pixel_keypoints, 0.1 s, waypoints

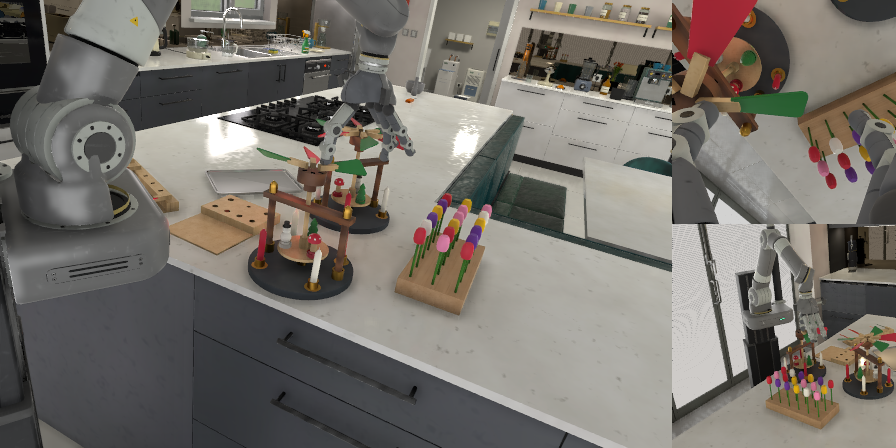R 47 -154 1031, -15 90 42, 83 -11 54, 132, tips 0 -78 176, 30 125 157, 0 77 178, -30 124 157. Base. Camera 569, 14 -89 -43

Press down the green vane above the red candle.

R528301490492388497546381491t500506502i500499500m500499501r500499501 B500500500
